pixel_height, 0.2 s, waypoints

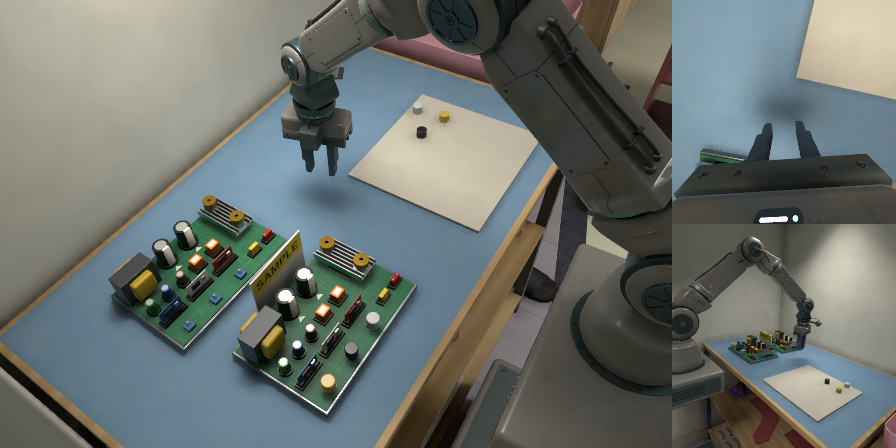R -71 691 732, 0 100 0, 95 0 -31, 33. Base. Camera 774, -5 76 65, 100 6 0

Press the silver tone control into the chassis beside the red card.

R341147084500488499500 B500500500
